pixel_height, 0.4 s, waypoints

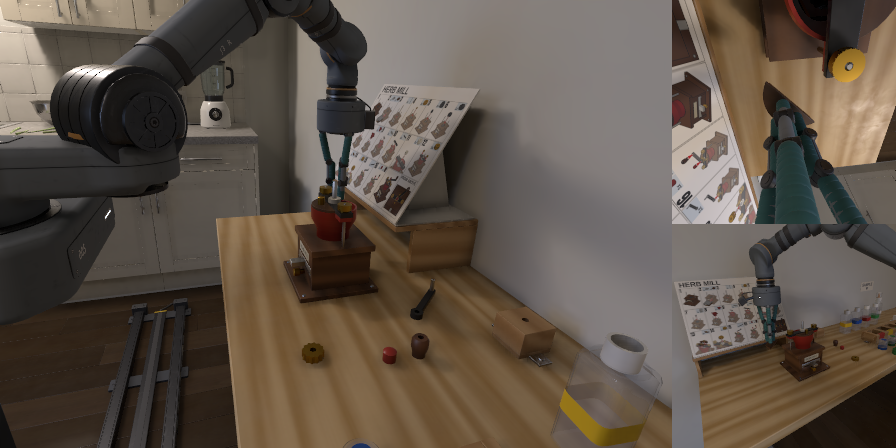R 13 237 821, 0 100 2, -55 2 -83, 11. Base. Camera 381, 1 36 93, 100 -4 0

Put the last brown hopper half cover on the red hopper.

R343162223499553501489 B500501500
